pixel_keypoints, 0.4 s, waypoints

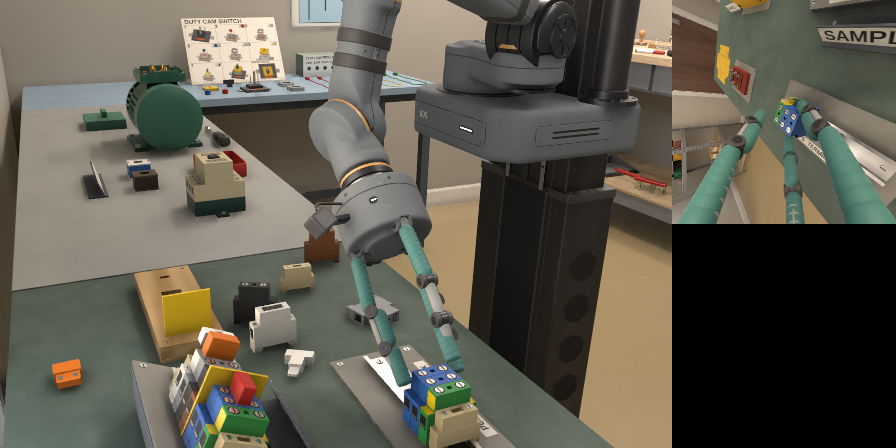R 99 137 676, 29 85 -44, -93 36 9, 56. Base. Camera 437, 1 -94 -35

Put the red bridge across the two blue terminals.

R540501500608637508545671504 B500500500
